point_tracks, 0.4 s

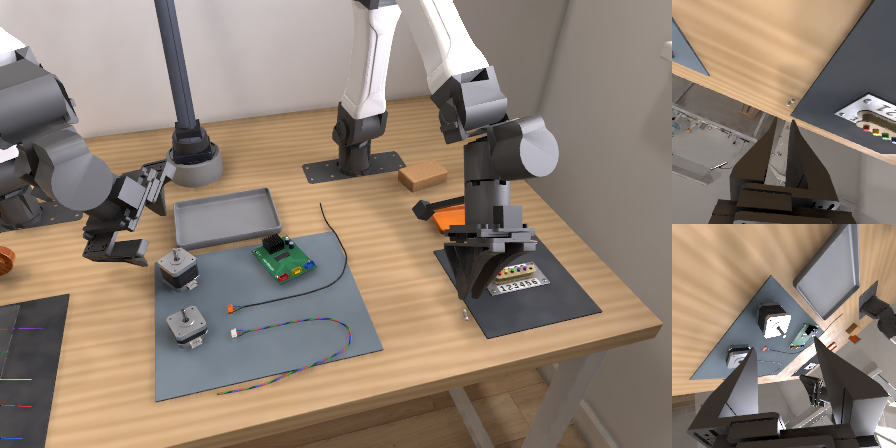R -257 17 710, 52 45 72, 19 -89 42, 75. L 181 91 708, 2 100 -1, 93 -1 36, 18. Camera 1362, 0 -77 -64
0: (69.5, 192.0, 0.623)
1: (135.7, 267.3, 0.690)
2: (159.1, 205.0, 0.730)
10: (465.9, 202.1, 0.710)
11: (479.3, 289.0, 0.715)
12: (455.6, 290.5, 0.701)

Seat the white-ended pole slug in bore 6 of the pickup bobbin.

0: (69.3, 192.1, 0.623)
1: (135.6, 267.4, 0.690)
2: (159.1, 205.1, 0.730)
10: (460.3, 208.5, 0.726)
11: (477.7, 294.4, 0.717)
12: (450.8, 295.2, 0.713)
